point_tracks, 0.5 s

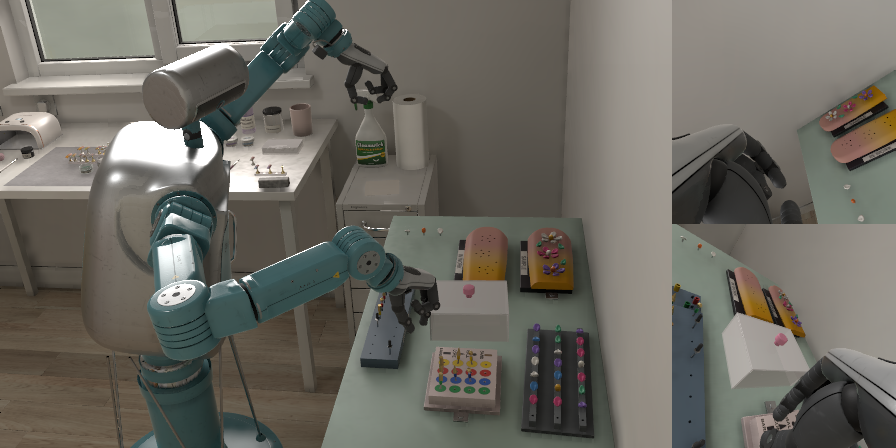R 140 170 1368, 14 87 47, 83 -37 42, 5, tips 15 33 125, 15 61 126, 7 44 74. L 78 -256 1690, 9 89 45, -99 12 -5, 8, tips 18 -31 106, 18 -63 108, 6 -43 74. Base. Camera 879, -9 -89 -45
0: (408.7, 262.7, 1.312)
1: (410.0, 324.0, 1.363)
2: (421.2, 318.1, 1.373)
3: (0.015, 0.033, 0.125)
4: (0.015, 0.061, 0.126)
5: (0.007, 0.044, 0.074)
10: (367.4, 48.7, 1.636)
11: (364.9, 104.7, 1.689)
12: (377.7, 103.2, 1.690)
13: (0.018, -0.031, 0.106)
14: (0.018, -0.063, 0.108)
15: (0.006, -0.043, 0.074)
base: (0.000, 0.000, 0.000)

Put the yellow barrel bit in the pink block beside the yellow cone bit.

0: (378.6, 237.3, 1.402)
1: (380.6, 295.6, 1.454)
2: (391.5, 290.1, 1.464)
10: (367.4, 48.7, 1.636)
11: (364.9, 104.6, 1.689)
12: (377.7, 103.2, 1.690)
